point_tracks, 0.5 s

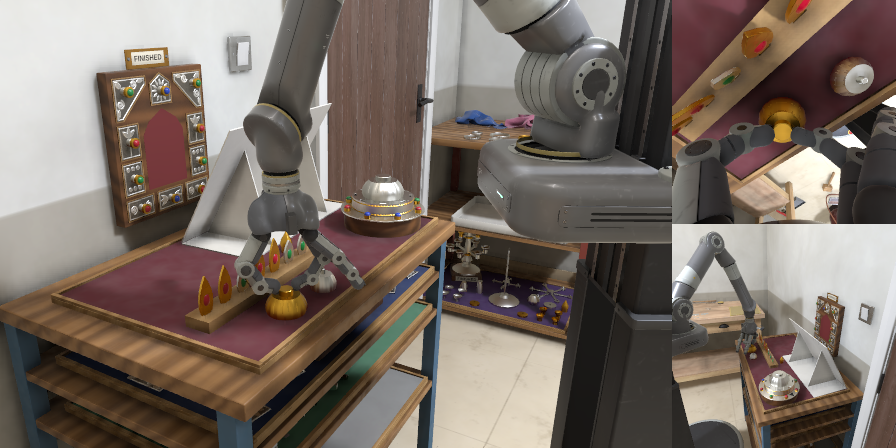R -83 109 984, 2 94 34, 95 -13 30, 18, tips 0 -23 158, 30 119 162, 0 18 160, -30 117 163. Base. Camera 486, 0 -94 -34
0: (282.3, 220.9, 0.943)
1: (274.8, 289.8, 0.978)
2: (296.9, 286.2, 0.989)
3: (0.000, -0.023, 0.158)
4: (0.030, 0.119, 0.162)
5: (0.000, 0.018, 0.160)
6: (-0.030, 0.117, 0.163)
base: (0.000, 0.000, 0.000)

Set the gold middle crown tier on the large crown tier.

0: (282.4, 221.4, 0.943)
1: (272.8, 290.7, 0.977)
2: (299.0, 286.3, 0.991)
3: (0.000, -0.026, 0.158)
4: (0.030, 0.123, 0.159)
5: (0.000, 0.022, 0.160)
6: (-0.030, 0.121, 0.159)
